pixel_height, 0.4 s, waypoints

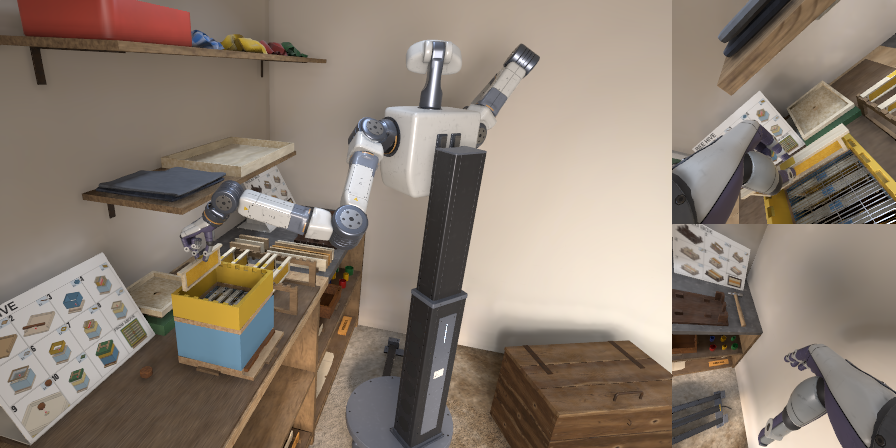R 535 373 1937, 0 100 0, -50 0 86, 96, tips 15 -12 123, 21 106 124, 4 106 125, -13 107 122, -28 104 102. L -359 527 1057, 0 100 0, 96 0 -26, 2, tips 15 -35 125, 16 -59 126, 6 -45 64, -10 -43 57, -22 -42 52. Base. Camera 835, 2 36 93, 100 -5 0

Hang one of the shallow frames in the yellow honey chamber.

R444154462 L201269265499500500498t501492497i501508498m500500500r500500500l500500500 B500500500
